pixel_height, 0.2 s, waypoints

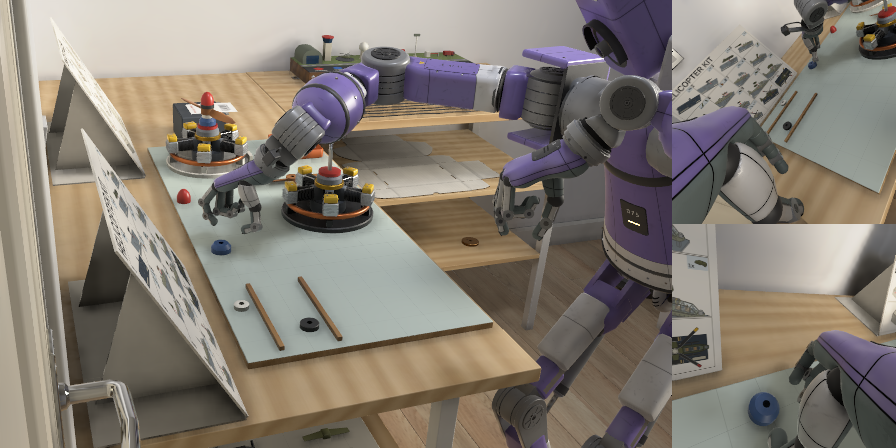R -155 628 1283, -8 98 -19, -90 1 44, 32, tips 15 14 108, 16 80 109, 6 43 74, -10 41 66. L 283 461 997, 0 100 0, 98 0 -20, 18, tips 15 -25 125, 15 -70 126, 6 -44 74, -10 -40 66. Base. Camera 675, 2 43 90, 100 -6 0

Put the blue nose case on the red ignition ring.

R220237039500507501501t500499499i500500500m500500499r500500500 L521227214500500500499t500500500i500501500m500501499r500500499 B500500500
